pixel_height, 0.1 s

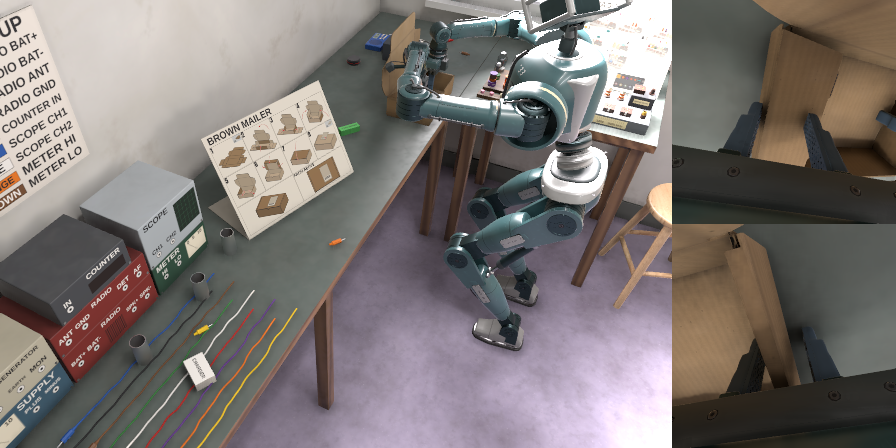R 362 1068 1879, -2 100 0, 46 1 89, 39. L 255 1006 1673, 0 97 25, 44 -23 87, 46. Base. Camera 1083, 0 69 72, 100 0 0

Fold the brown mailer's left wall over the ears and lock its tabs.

R431086006501500499501 L409101064493498518499 B500500500
